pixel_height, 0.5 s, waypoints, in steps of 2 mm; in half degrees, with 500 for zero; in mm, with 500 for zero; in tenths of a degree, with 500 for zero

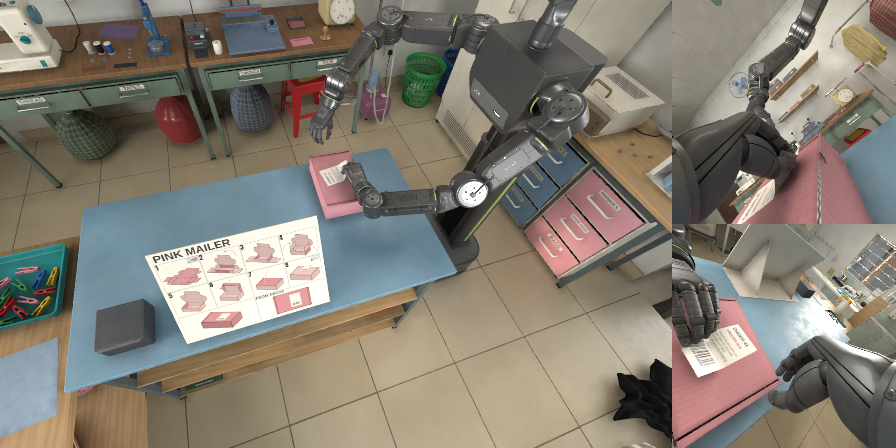R 4 808 880, 7 99 -7, -68 0 -73, 20, tips 13 23 104, 18 55 106, 4 56 105, -11 55 102, -24 58 92. L 105 861 782, -28 67 69, 25 74 -62, 0, tips 13 -36 104, 17 -45 105, 3 -42 105, -11 -40 101, -23 -41 92. Base. Camera 1777, 5 84 54, 100 -6 0

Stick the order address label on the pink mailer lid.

R331156456500501500482t500509500i500488500m500490500r500488500l500490500 L350170458500500500500t500488495i500511495m500503498r500500500 B500500500
